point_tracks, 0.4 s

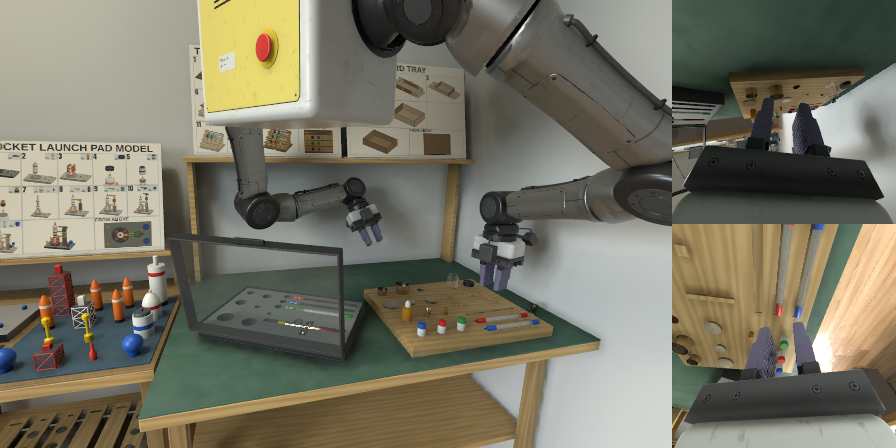R 362 133 784, -2 98 22, 55 19 -81, 24. L 118 49 1075, 39 90 -22, 91 -34 24, 26. Base. Camera 422, 2 -98 -22
0: (499.2, 230.0, 0.757)
1: (483.9, 277.6, 0.801)
2: (501.6, 283.9, 0.766)
10: (357.1, 205.0, 1.101)
11: (378.8, 236.0, 1.081)
12: (366.0, 241.1, 1.070)
base: (0.000, 0.000, 0.000)

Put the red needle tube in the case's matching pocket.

0: (511.2, 241.4, 0.782)
1: (497.9, 286.4, 0.830)
2: (511.5, 293.8, 0.788)
10: (357.1, 204.9, 1.101)
11: (378.8, 236.0, 1.081)
12: (365.9, 241.0, 1.070)
